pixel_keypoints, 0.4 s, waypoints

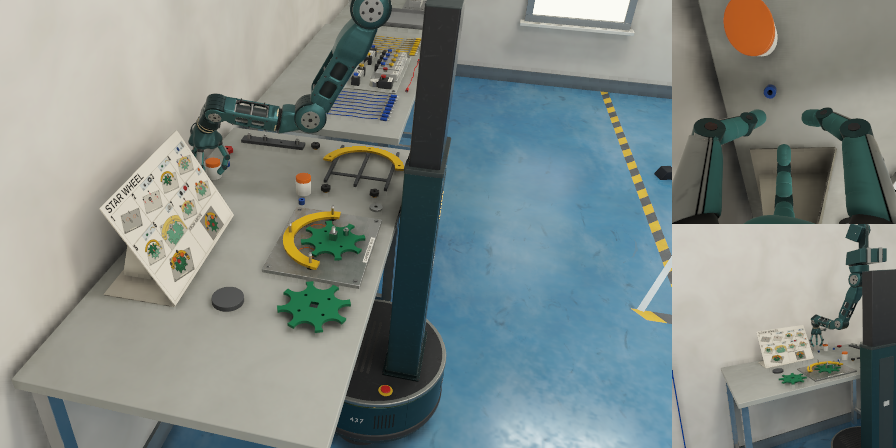R -392 -162 1966, -2 83 56, 72 40 -57, 49, tips 0 -33 152, 28 16 152, -29 17 152. Base. Camera 1053, 2 -83 -56

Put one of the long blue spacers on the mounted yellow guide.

R366364512363410513378423510t500500500i500501501m500500501 B501500499
